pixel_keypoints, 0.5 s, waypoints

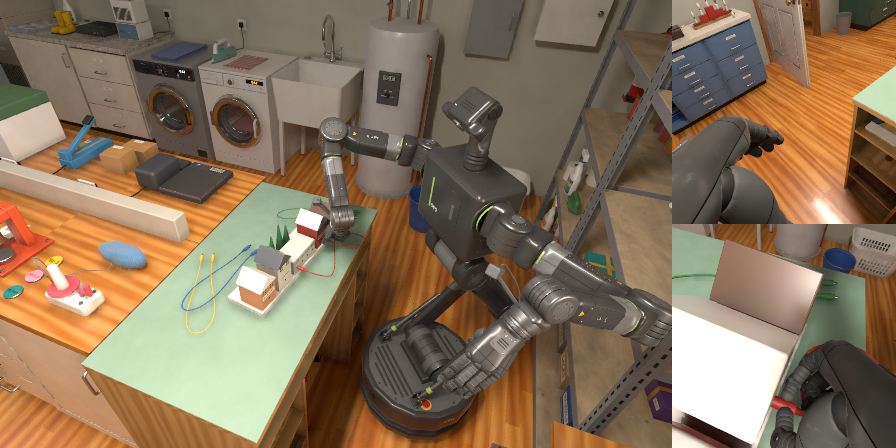R -40 63 1453, -47 68 56, 43 -38 82, 0, tips 16 37 106, 18 57 109, 7 45 63, -10 43 55, -22 42 51. L 252 282 825, -33 54 77, 64 -47 61, 96, tips 15 12 123, 21 -106 124, 4 -106 125, -13 -107 122, -28 -104 102. Base. Camera 1865, 2 -78 -63

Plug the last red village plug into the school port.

R505492500488527497491523503t505521485i505479484m500500500r500500500l500500500 L657674500 B500500500
